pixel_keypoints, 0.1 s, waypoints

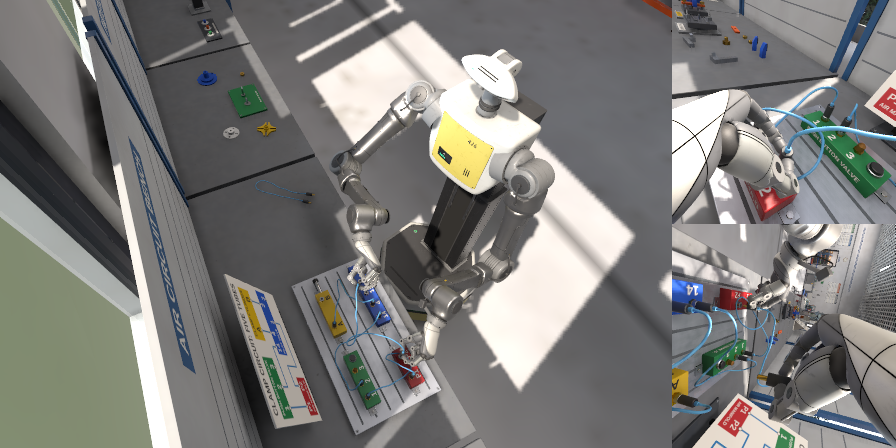R 69 205 1267, -50 87 4, 80 48 -36, 2, tips 18 38 122, 20 63 124, 7 49 67, -11 47 60. L 218 426 1289, -71 46 54, -15 -84 52, 1, tips 18 -40 122, 18 -65 124, 7 -48 67, -11 -46 60. Base. Camera 1406, 0 -54 -84

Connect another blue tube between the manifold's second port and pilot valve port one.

R538545500518591499522594501t500513495i501488494m500500500r500500500 L595676502564689500565693504t502487494i502511495m500500499r500500499 B500500500
